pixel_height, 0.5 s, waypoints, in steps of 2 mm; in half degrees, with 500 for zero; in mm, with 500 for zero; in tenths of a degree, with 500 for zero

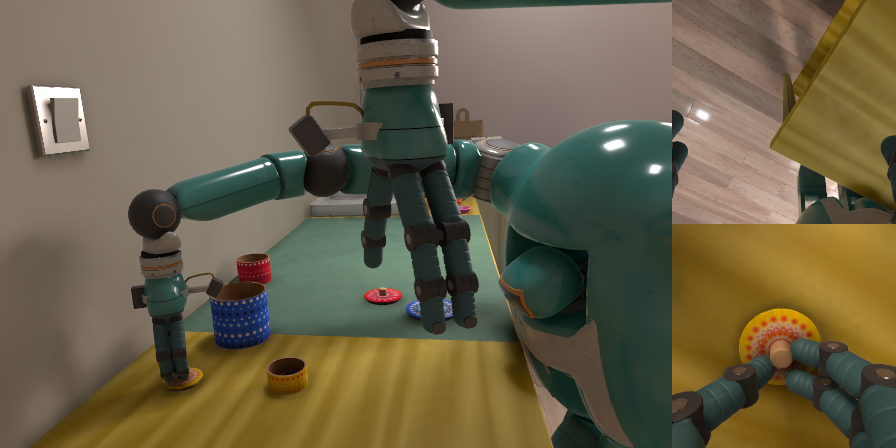R -265 361 698, 1 100 -6, 27 -6 -96, 8, tips 0 -14 146, 12 12 147, -12 8 147. L 46 132 386, 0 100 0, -27 0 96, 126, tips 0 75 145, 12 -74 147, -12 -74 147. Base. Camera 1268, -1 22 98, 100 6 0

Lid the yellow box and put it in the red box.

R175367453500500500492t500510497i500492497m500493498 L403275568 B500500500
